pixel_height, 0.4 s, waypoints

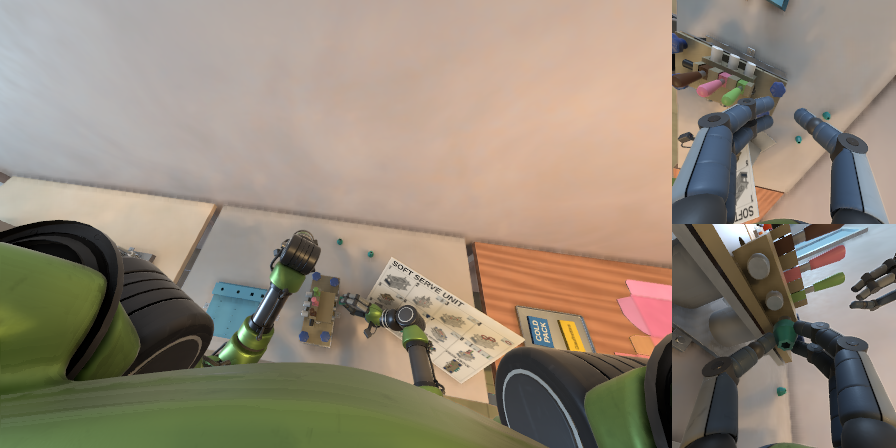R 32 855 174, -91 5 42, 6 -97 25, 15, tips 0 -16 144, 12 18 147, -12 13 145. L -93 704 274, 1 100 1, -18 -1 98, 22, tips 0 20 146, 12 -19 146, -12 -19 147. Base. Camera 975, 0 86 51, 100 0 0

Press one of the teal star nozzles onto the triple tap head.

R340300119499499499485t500518493i500480492m500490496 L307260271t500500500i500500500m500500500 B500500500
